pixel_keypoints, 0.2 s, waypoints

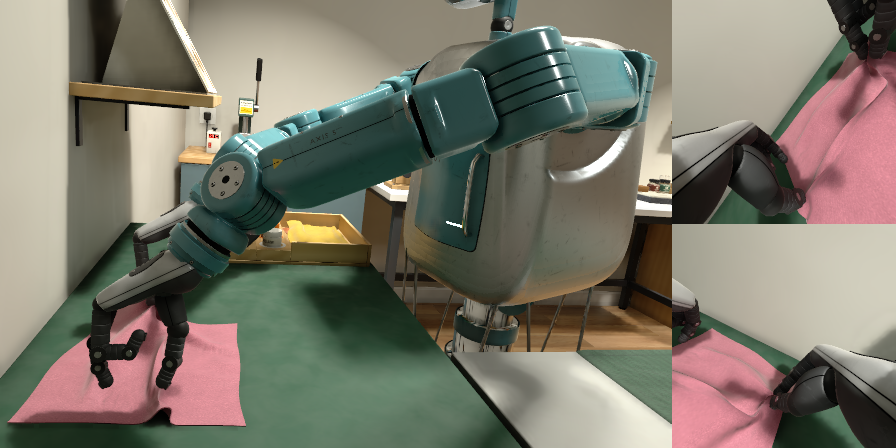R -247 99 708, -3 100 -9, -99 -4 -13, 0, tips 16 41 125, 18 55 127, 7 45 63. L -209 158 530, -6 100 6, 99 5 13, 26, tips 15 -19 124, 15 -75 125, 6 -43 75. Base. Camera 1131, 9 -97 -22

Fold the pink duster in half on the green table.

R328477498330604500316604500t500512496i501486495m500500500 L305553500326723501276722500t500501500i500499500m500500500 B500500500
